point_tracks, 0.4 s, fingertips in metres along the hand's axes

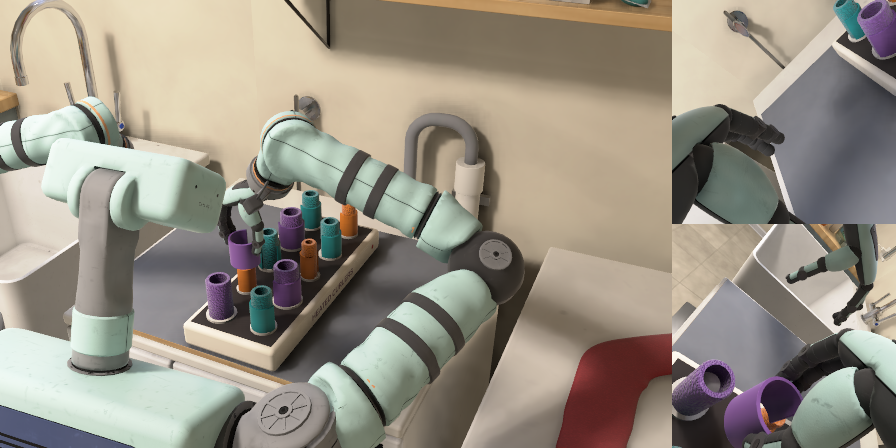R -136 26 1089, 2 86 51, -77 -31 55, 39, tips 13 12 104, 18 64 105, 3 64 105. L -294 -24 1192, 3 86 51, -36 48 -80, 81, tips 13 10 103, 18 -89 104, 3 -89 105. Base. Camera 1591, -1 -86 -50
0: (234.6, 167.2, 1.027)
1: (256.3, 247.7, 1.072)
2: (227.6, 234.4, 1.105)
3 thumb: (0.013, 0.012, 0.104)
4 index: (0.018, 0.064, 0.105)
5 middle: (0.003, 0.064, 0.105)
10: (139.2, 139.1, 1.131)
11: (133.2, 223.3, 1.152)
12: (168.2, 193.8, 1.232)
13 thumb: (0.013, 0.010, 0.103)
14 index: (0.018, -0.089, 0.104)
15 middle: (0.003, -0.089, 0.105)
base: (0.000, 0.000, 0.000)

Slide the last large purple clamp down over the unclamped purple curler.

0: (202.4, 177.5, 1.016)
1: (222.3, 256.2, 1.066)
2: (198.5, 247.7, 1.086)
3 thumb: (0.013, 0.022, 0.103)
4 index: (0.017, 0.059, 0.104)
5 middle: (0.004, 0.060, 0.104)
10: (115.6, 134.6, 1.148)
11: (109.7, 217.5, 1.169)
12: (145.3, 188.9, 1.249)
13 thumb: (0.013, 0.010, 0.104)
14 index: (0.018, -0.090, 0.105)
